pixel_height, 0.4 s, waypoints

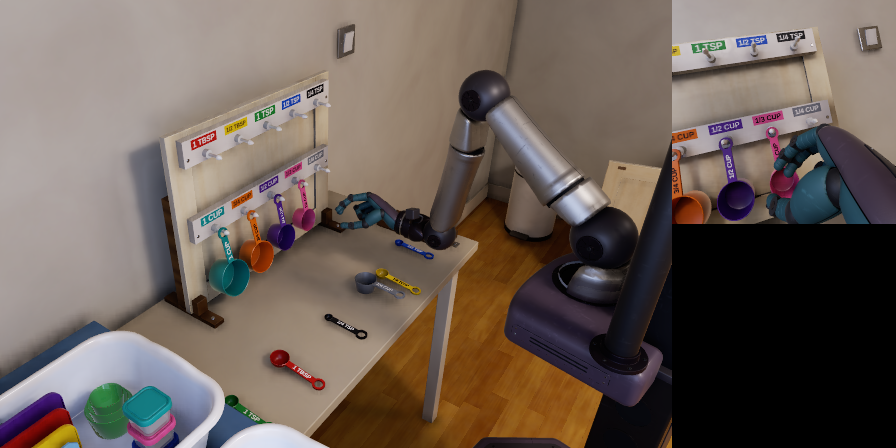R 27 738 1230, -92 38 -1, -23 -54 81, 26, tips 15 27 125, 23 68 125, 6 68 126, -10 40 66, -22 39 59. Base. Camera 904, 1 52 85, 100 -1 0

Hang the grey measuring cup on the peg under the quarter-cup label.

R356225160529454477501t500500500i500501500m500501500r500500500l500500499 B500500500
